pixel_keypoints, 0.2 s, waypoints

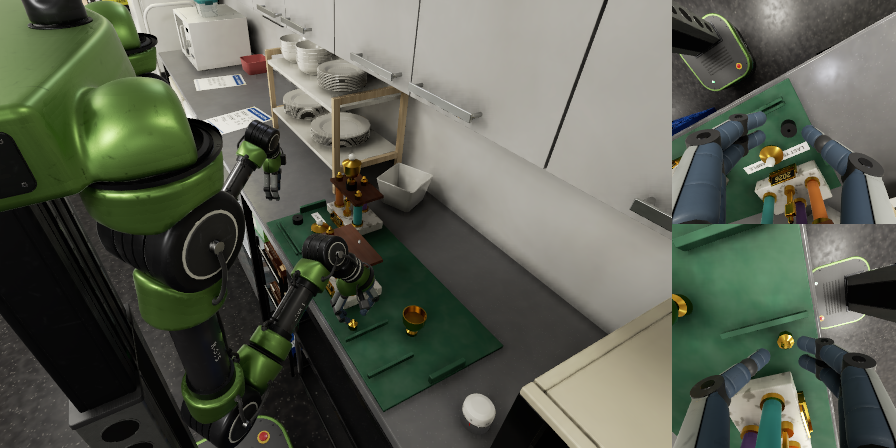R 45 220 996, 0 79 62, -95 19 -24, 30, tips 0 -24 146, 12 23 146, -12 23 147. L -193 -105 1286, 0 79 62, 10 -61 78, 39, tips 0 28 145, 12 -28 147, -12 -28 146. Base. Camera 1856, -1 -78 -62

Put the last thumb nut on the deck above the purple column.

R517596525526640524506648522t500500500i500501500m500501500 L435400500441443497438456503t500500500i500500500m500500500 B500500500
